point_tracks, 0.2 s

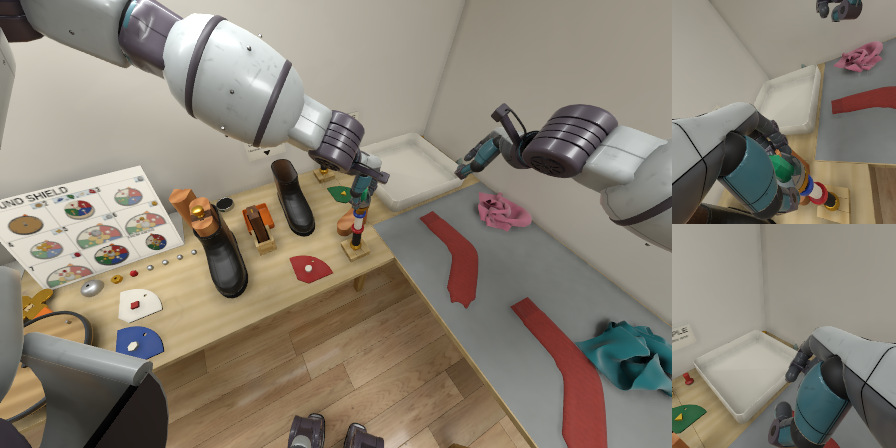R 330 -152 611, -37 28 88, 61 -64 46, 18, tips 24 31 133, 25 85 135, 9 55 93. L 71 -78 649, -3 62 79, -50 67 -54, 45, tips 22 -25 153, 34 -91 155, 8 -90 154. Base. Camera 1503, 0 -62 -78
0: (508.8, 136.7, 0.505)
1: (458.8, 168.6, 0.602)
2: (464.2, 160.9, 0.620)
3: (0.024, 0.031, 0.133)
4: (0.025, 0.085, 0.135)
5: (0.009, 0.055, 0.093)
10: (366.2, 159.1, 0.555)
11: (355.1, 202.4, 0.632)
12: (365.5, 188.1, 0.667)
13: (0.022, -0.025, 0.153)
14: (0.034, -0.091, 0.155)
15: (0.008, -0.090, 0.154)
base: (0.000, 0.000, 0.000)

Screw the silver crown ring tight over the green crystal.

0: (509.1, 136.6, 0.505)
1: (459.1, 168.6, 0.602)
2: (464.5, 160.8, 0.620)
5: (0.009, 0.054, 0.092)
10: (365.6, 159.4, 0.556)
11: (353.9, 199.5, 0.640)
12: (366.8, 191.3, 0.660)
13: (0.022, -0.042, 0.150)
14: (0.033, -0.084, 0.154)
15: (0.008, -0.082, 0.152)
